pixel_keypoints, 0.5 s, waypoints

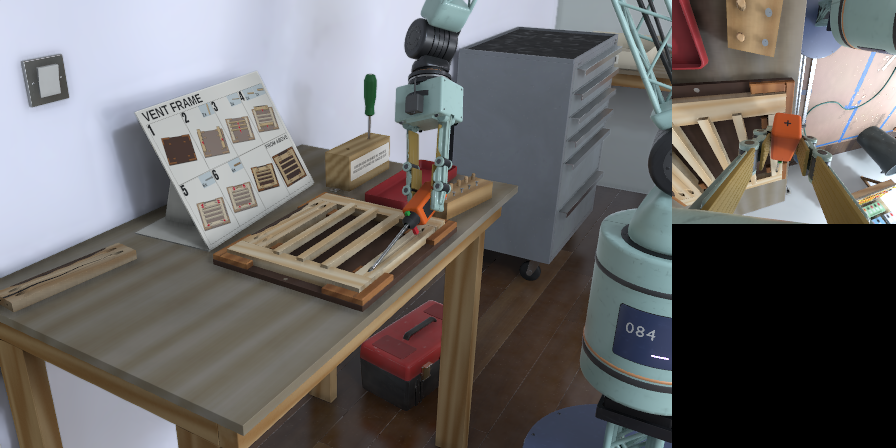R 182 -49 1429, -5 99 -16, 74 -7 -67, 41. Camera 627, -1 -91 -40

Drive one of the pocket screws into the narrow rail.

R588380497576468494597465499
